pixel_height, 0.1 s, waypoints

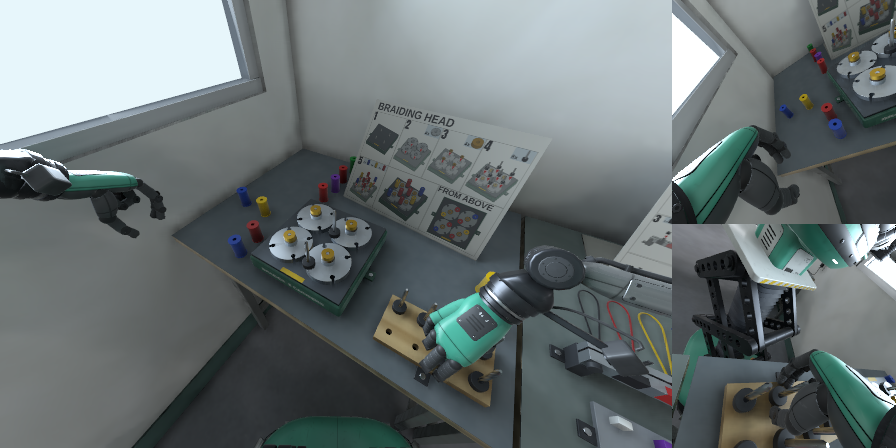R 188 437 105, 0 100 -1, -90 0 -43, 32, tips 15 23 125, 23 71 126, 7 71 126, -10 41 66, -22 40 59. L -381 311 318, 0 100 0, -28 0 -96, 38, tips 15 -20 124, 24 -73 125, 6 -73 126, -10 -40 66, -21 -39 60. Base. Head 1 36. Camera 468, 0 71 71, 100 0 0

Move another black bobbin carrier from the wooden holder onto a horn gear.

R445360030501501500501t500499500i501500500m500501499r500500500l500500500 L144221156500499500501t500500500i500500499m500500500l500500500 B500500500 E501500
